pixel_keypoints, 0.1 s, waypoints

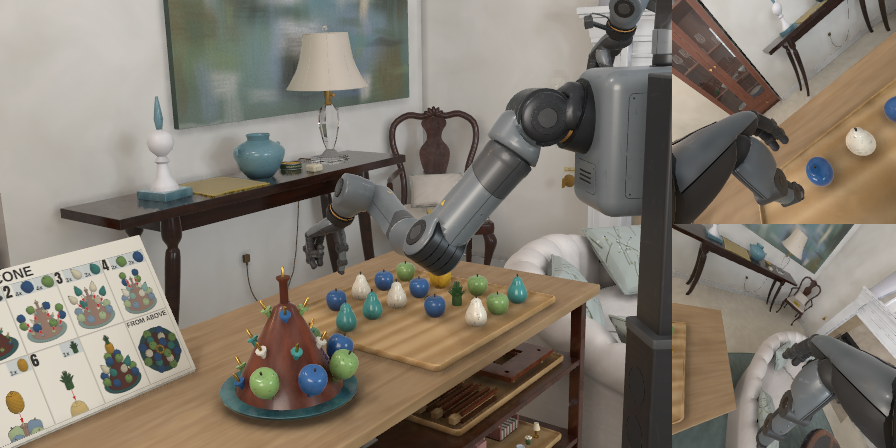R 620 -317 1866, 4 97 23, -4 -22 97, 96, tips 17 -13 122, 29 106 123, 6 107 125, -18 107 121. L -17 96 1887, 4 96 26, 72 15 -68, 62, tips 17 -7 124, 27 -86 125, 6 -86 125, -13 -40 66. Base. Camera 645, -4 -97 -23

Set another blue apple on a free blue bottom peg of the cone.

R764219500 L495508515511585512485575514t500500500i500500500m500500500r500500499 B500500500
